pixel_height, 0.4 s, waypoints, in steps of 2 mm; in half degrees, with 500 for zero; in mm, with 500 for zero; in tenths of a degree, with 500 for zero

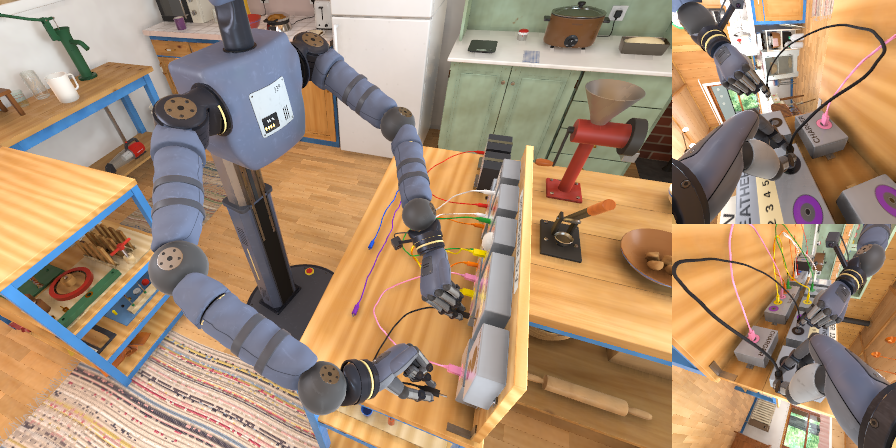R 121 657 231, 76 57 -31, 38 0 92, 2, tips 15 34 125, 16 57 126, 7 45 64, -11 43 56, -22 42 51. L 215 657 386, 68 60 -43, 53 1 85, 0, tips 19 -36 124, 16 -57 126, 7 -45 63, -10 -43 56, -22 -42 51. Base. Camera 1691, -5 70 71, 100 7 0

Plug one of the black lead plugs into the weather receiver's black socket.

R429388516500500500498t501510498i501490497m500500500r500500500l500500499 L465310516500499499500t499476490i505527487m500500500r500500500l500500500 B500500500
